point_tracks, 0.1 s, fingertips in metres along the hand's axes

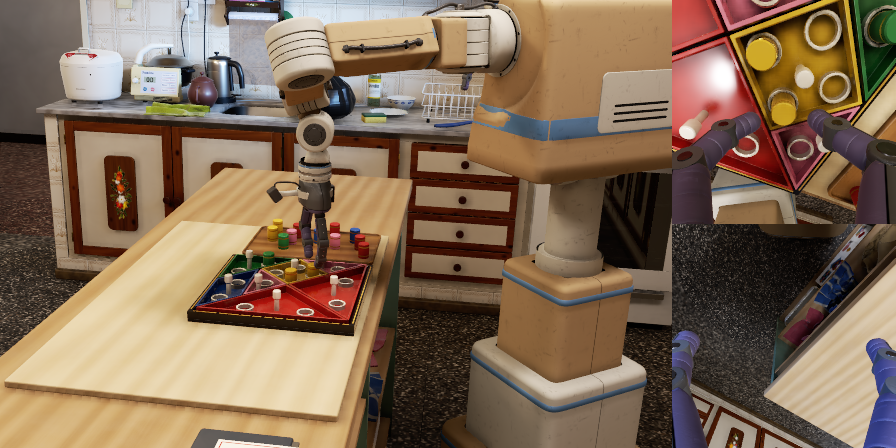R 357 -325 1856, -2 95 31, -89 12 -45, 126, tips 0 -74 146, 0 74 147. L -42 59 1497, -2 95 32, -35 -31 89, 36, tips 0 27 146, 0 -26 147. Base. Camera 1430, 3 -95 -31
0: (494.7, 28.1, 1.818)
1: (515.3, 80.2, 1.888)
2: (464.4, 83.1, 1.823)
3 thumb: (0.000, -0.074, 0.146)
4 index: (0.000, 0.074, 0.147)
10: (313.6, 192.6, 1.459)
11: (307.6, 249.7, 1.522)
12: (317.5, 259.9, 1.472)
13 thumb: (0.000, 0.027, 0.146)
14 index: (0.000, -0.026, 0.147)
base: (0.000, 0.000, 0.000)

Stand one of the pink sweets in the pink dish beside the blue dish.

0: (494.7, 28.1, 1.819)
1: (515.4, 80.2, 1.888)
2: (464.4, 83.1, 1.823)
10: (313.0, 183.8, 1.461)
11: (307.1, 241.2, 1.524)
12: (317.0, 251.2, 1.474)
14 index: (0.000, -0.027, 0.147)
